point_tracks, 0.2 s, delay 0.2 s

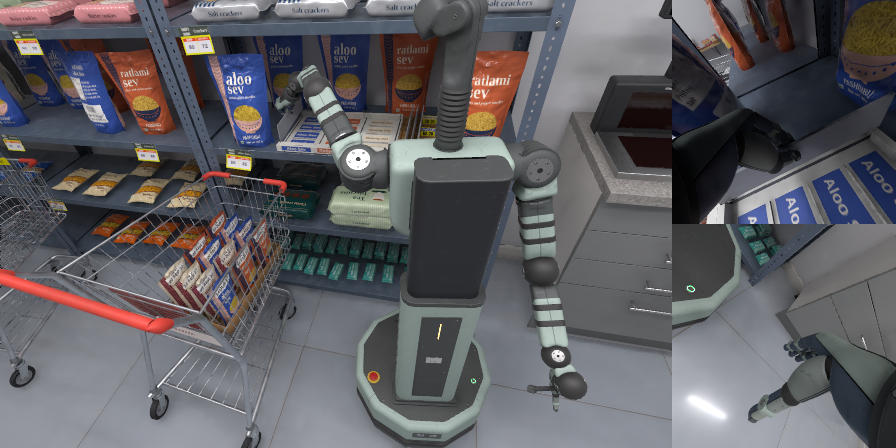R 654 505 1083, 19 85 49, 38 -53 76, 81, tips 13 -10 103, 18 89 104, 3 90 105, -11 90 102. L -193 -461 1492, 22 35 91, 97 -2 -22, 0, tips 13 -29 104, 19 -41 105, 5 -43 104, -8 -36 47. Base. Camera 1631, -8 -74 -67
0: (558.0, 365.4, 1.024)
1: (554.8, 407.0, 1.045)
2: (552.3, 377.4, 1.122)
3: (0.013, -0.010, 0.103)
4: (0.018, 0.089, 0.104)
5: (0.003, 0.090, 0.105)
6: (-0.011, 0.090, 0.102)
10: (277.7, 91.1, 1.382)
11: (290.5, 110.9, 1.489)
12: (285.9, 111.3, 1.494)
13: (0.013, -0.029, 0.104)
14: (0.019, -0.041, 0.105)
15: (0.005, -0.043, 0.104)
16: (-0.008, -0.036, 0.047)
base: (0.000, 0.000, 0.000)

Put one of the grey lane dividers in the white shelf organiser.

0: (558.1, 365.5, 1.024)
1: (554.9, 407.1, 1.045)
2: (552.3, 377.4, 1.122)
10: (277.6, 92.9, 1.383)
11: (290.4, 112.5, 1.490)
12: (285.8, 112.9, 1.495)
13: (0.015, -0.039, 0.101)
14: (0.017, -0.034, 0.102)
15: (0.005, -0.039, 0.102)
